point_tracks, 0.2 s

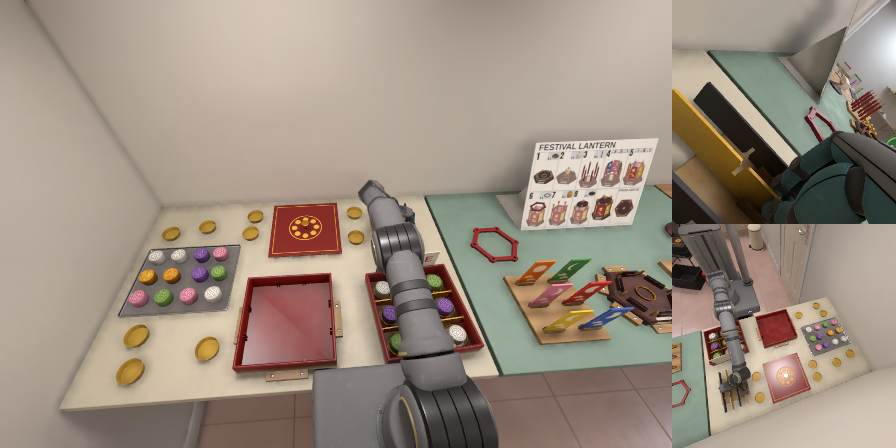R 231 8 935, 12 66 74, 99 -16 -3, 0, tips 13 34 104, 18 44 105, 4 44 105. Base. Head -5 48. Camera 732, 0 -67 -74
0: (403.9, 200.3, 0.847)
1: (398.8, 225.9, 0.936)
2: (404.5, 224.9, 0.935)
3: (0.013, 0.034, 0.104)
4: (0.018, 0.044, 0.105)
5: (0.004, 0.044, 0.105)
base: (0.000, 0.000, 0.000)
head: (-0.081, 0.830)

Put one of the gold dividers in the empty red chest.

0: (403.9, 200.2, 0.847)
1: (398.8, 225.8, 0.936)
2: (404.5, 224.9, 0.935)
3: (0.018, 0.060, 0.090)
4: (0.016, 0.025, 0.095)
5: (0.004, 0.036, 0.100)
head: (-0.083, 0.830)
